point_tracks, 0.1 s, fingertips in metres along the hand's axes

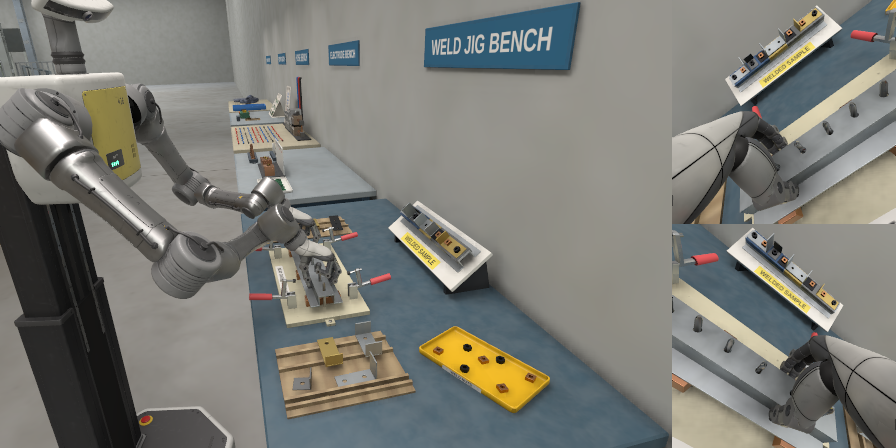R -47 168 1237, 3 94 35, 97 -11 20, 40, tips 14 21 134, 26 77 136, 7 78 135, -11 46 60. L -111 78 1479, 3 94 34, -97 11 -20, 40, tips 14 -21 134, 26 -78 136, 7 -77 135, -11 -47 60. Base. Camera 649, -3 -93 -36
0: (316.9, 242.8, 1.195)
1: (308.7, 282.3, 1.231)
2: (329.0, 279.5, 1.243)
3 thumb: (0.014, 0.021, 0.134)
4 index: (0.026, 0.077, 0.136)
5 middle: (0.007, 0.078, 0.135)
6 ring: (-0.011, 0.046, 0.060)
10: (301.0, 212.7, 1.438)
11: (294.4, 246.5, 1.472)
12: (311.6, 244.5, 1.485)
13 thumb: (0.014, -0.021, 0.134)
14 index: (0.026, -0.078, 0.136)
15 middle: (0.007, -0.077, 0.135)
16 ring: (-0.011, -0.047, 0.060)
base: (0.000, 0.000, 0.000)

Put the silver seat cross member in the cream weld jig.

0: (317.0, 242.6, 1.196)
1: (308.7, 282.2, 1.231)
2: (329.0, 279.4, 1.243)
3 thumb: (0.014, 0.020, 0.134)
4 index: (0.026, 0.078, 0.136)
5 middle: (0.006, 0.079, 0.135)
6 ring: (-0.011, 0.046, 0.061)
10: (300.8, 212.4, 1.438)
11: (294.2, 246.3, 1.472)
12: (311.4, 244.3, 1.484)
14 index: (0.026, -0.079, 0.136)
15 middle: (0.007, -0.078, 0.135)
